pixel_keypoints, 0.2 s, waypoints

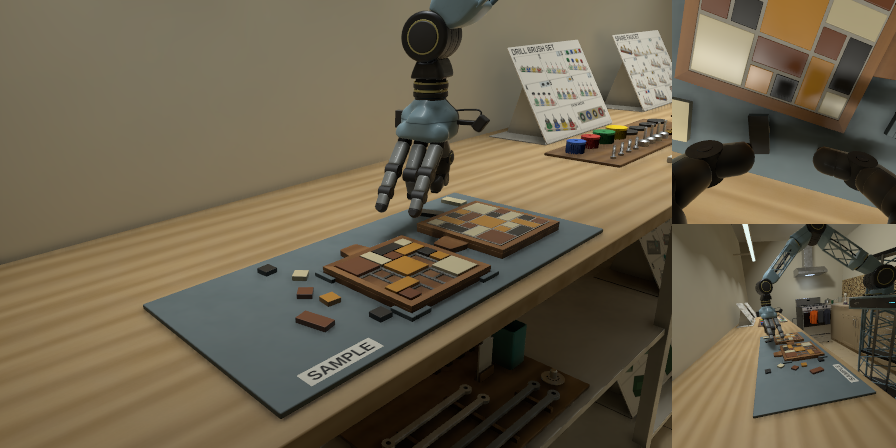R 169 -53 1042, 3 94 34, -53 30 -79, 47, tips 0 -36 158, 30 125 157, 0 34 160, -30 125 157. Camera 376, -3 -94 -35

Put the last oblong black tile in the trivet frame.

R594364528598451530585467526t500499500i500499500m500500500r500500500
